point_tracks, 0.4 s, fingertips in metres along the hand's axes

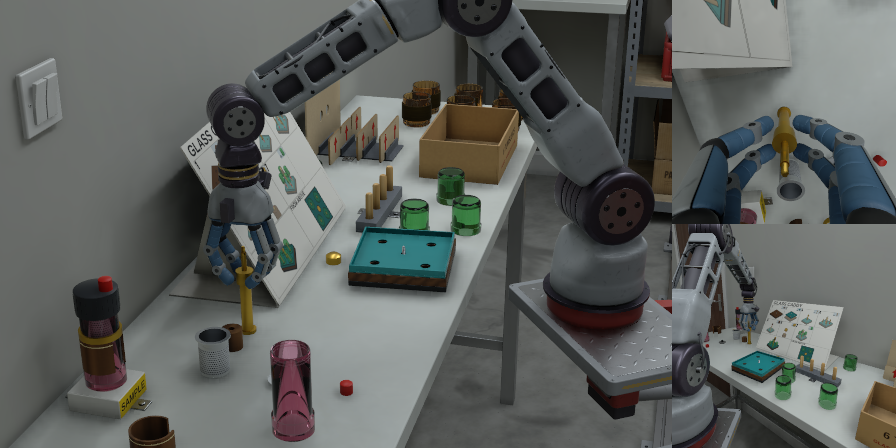R -139 73 1705, 2 92 40, 93 13 -34, 20, tips 18 -18 146, 18 18 147, -18 18 147, -18 -18 147. Base. Camera 1672, -2 -92 -40
0: (239.3, 198.3, 1.657)
1: (231.8, 269.3, 1.712)
2: (255.6, 273.1, 1.698)
3 thumb: (0.018, -0.018, 0.146)
4 index: (0.018, 0.018, 0.147)
5 middle: (-0.018, 0.018, 0.147)
6 ring: (-0.018, -0.018, 0.147)
base: (0.000, 0.000, 0.000)

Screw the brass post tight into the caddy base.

0: (239.3, 198.3, 1.657)
1: (236.0, 270.0, 1.709)
2: (251.4, 272.4, 1.700)
3 thumb: (0.018, -0.012, 0.147)
4 index: (0.018, 0.009, 0.147)
5 middle: (-0.018, 0.010, 0.147)
6 ring: (-0.018, -0.010, 0.147)
